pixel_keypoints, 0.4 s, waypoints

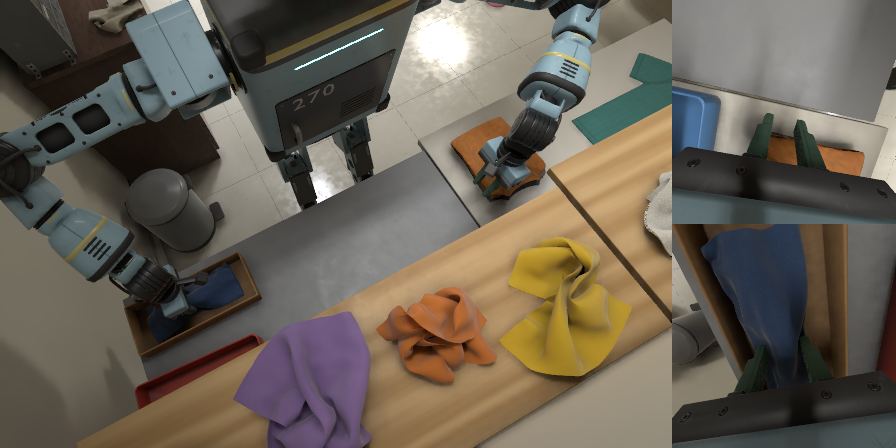R -369 191 1027, 5 38 92, 47 81 -36, 42. L 365 -95 1028, -18 47 86, -47 -81 35, 28. Base. Camera 1045, -6 -37 -93

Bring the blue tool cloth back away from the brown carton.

R326579395333589402343626400 B500500500
